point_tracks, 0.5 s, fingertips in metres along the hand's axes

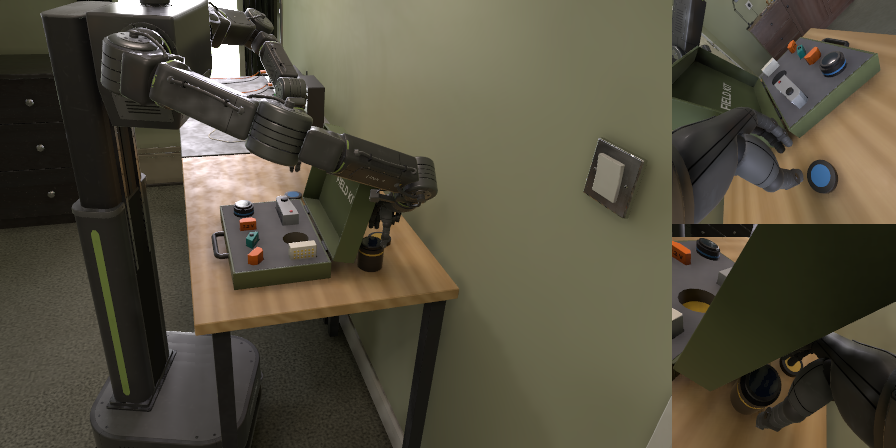R 95 20 1195, -19 87 46, -19 -49 85, 68, tips 12 -1 105, 20 80 105, 6 80 106, -9 34 55, -18 32 49. L -117 -160 1465, -5 87 49, -26 -49 83, 29, tips 13 -19 105, 20 -60 105, 6 -60 105, -8 -34 55, -18 -33 50. Base. Camera 1485, 4 -87 -49
0: (390.7, 182.8, 1.140)
1: (383.2, 242.4, 1.157)
2: (373.1, 222.3, 1.233)
3 thumb: (0.012, -0.001, 0.105)
4 index: (0.020, 0.080, 0.105)
5 middle: (0.006, 0.080, 0.106)
6 ring: (-0.009, 0.034, 0.055)
7 little: (-0.018, 0.032, 0.049)
10: (292.2, 121.3, 1.406)
11: (290.1, 160.4, 1.486)
12: (293.7, 167.5, 1.445)
13 thumb: (0.013, -0.019, 0.105)
14 index: (0.020, -0.060, 0.105)
15 middle: (0.006, -0.060, 0.105)
16 ring: (-0.008, -0.034, 0.055)
17 little: (-0.018, -0.033, 0.050)
base: (0.000, 0.000, 0.000)

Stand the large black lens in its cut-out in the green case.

0: (383.4, 195.1, 1.153)
1: (376.0, 253.3, 1.172)
2: (367.2, 233.5, 1.244)
3 thumb: (0.013, 0.002, 0.105)
4 index: (0.020, 0.079, 0.105)
5 middle: (0.006, 0.079, 0.105)
7 little: (-0.017, 0.032, 0.049)
10: (292.2, 121.3, 1.406)
11: (290.1, 160.4, 1.486)
12: (293.7, 167.6, 1.445)
17 little: (-0.017, -0.033, 0.050)
